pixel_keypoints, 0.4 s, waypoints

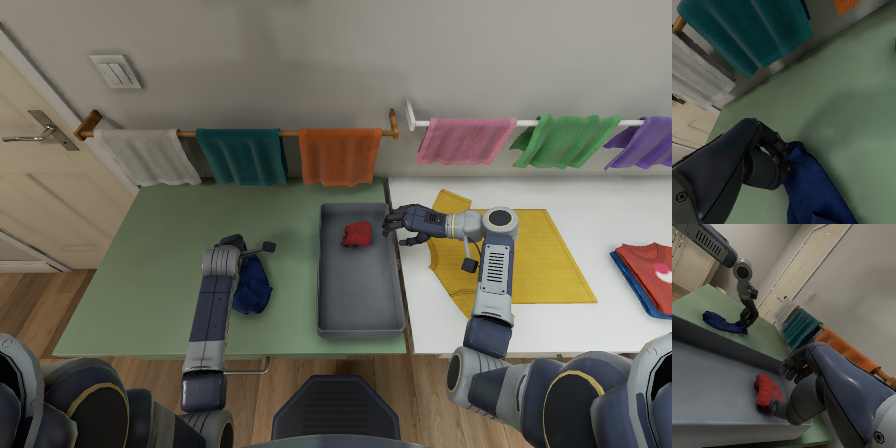R 154 34 715, -44 36 82, -82 -53 -20, 37, tips 15 21 124, 21 73 125, 4 73 125, -13 73 122, -28 76 109. L -268 104 807, -1 55 84, 37 78 -51, 0, tips 16 -42 122, 21 -58 126, 4 -56 124, -13 -51 122, -27 -53 110. Base. Head 0 55. Camera 1559, 0 -57 -82

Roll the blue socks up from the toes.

R591492500567527501548508499t500500500i500499500m500500500r500500500l500499500 L391512439405546453404536452t502479491i498517493m501506497r500499500l500499500 B500500500
